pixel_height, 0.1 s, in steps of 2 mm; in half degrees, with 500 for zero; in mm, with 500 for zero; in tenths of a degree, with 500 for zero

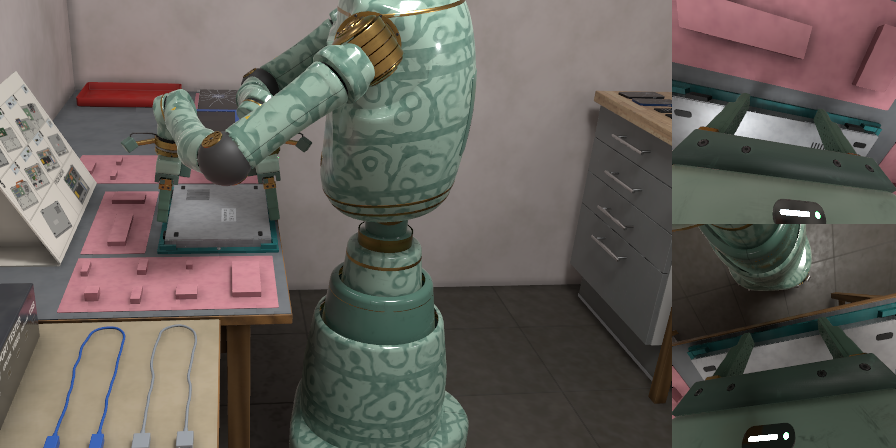R -105 614 1495, 15 99 1, 13 -1 -99, 90. L -331 616 1463, -14 99 -2, -13 0 99, 91. Base. Camera 1446, 2 40 92, 100 -5 0

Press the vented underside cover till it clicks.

R271202419 L163203419 B500500500
